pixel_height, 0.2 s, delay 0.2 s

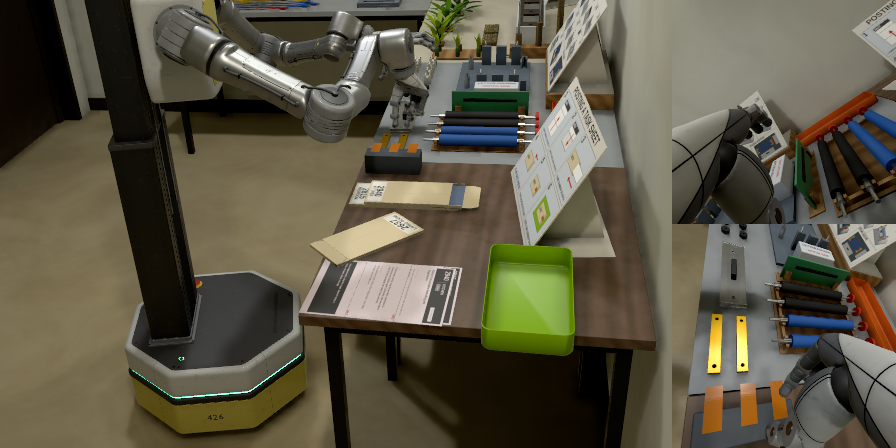R 113 863 2045, -28 95 -15, 70 31 64, 18, tips 15 26 134, 16 74 136, 7 47 80, -11 44 71. L 158 828 2362, 47 88 -4, -88 47 8, 104, tips 6 39 115, 25 -142 112, 7 -143 112, -12 -143 109. Base. Camera 1000, -4 49 87, 100 7 0

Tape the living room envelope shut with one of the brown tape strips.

R388116121485472540500t500500500i500500500m500500500r500500499 L408068172500500500500t500500500i500500500m500500500r500500500 B500500500
